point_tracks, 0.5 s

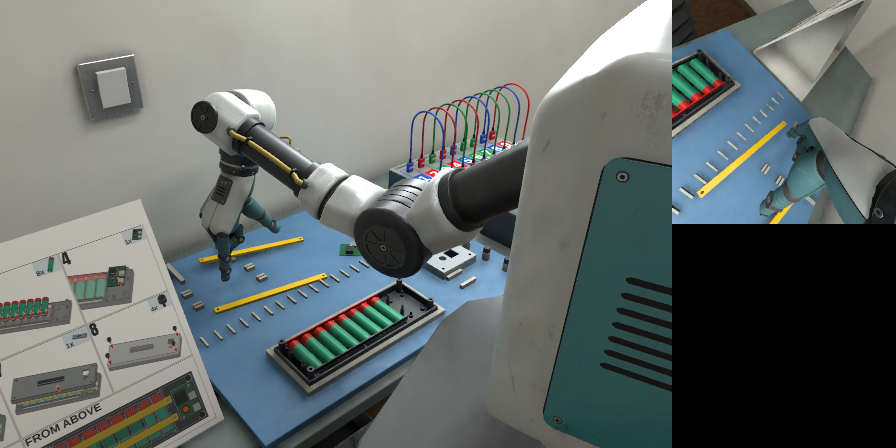R -140 43 925, 25 68 69, -64 65 -40, 70, tips 15 -11 123, 15 105 124, 7 43 74, -10 40 66, -21 39 60. Base. Camera 595, -1 -86 -51
0: (220.1, 197.5, 0.841)
1: (268.2, 231.3, 0.943)
2: (229.3, 268.5, 0.906)
3: (0.015, -0.011, 0.123)
4: (0.015, 0.105, 0.124)
5: (0.007, 0.043, 0.074)
6: (-0.010, 0.040, 0.066)
7: (-0.021, 0.039, 0.060)
base: (0.000, 0.000, 0.000)

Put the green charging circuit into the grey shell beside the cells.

0: (239.4, 193.0, 0.859)
1: (280.2, 235.3, 0.950)
2: (248.4, 259.4, 0.926)
3: (0.015, 0.005, 0.122)
4: (0.015, 0.089, 0.124)
5: (0.006, 0.043, 0.074)
7: (-0.022, 0.039, 0.059)
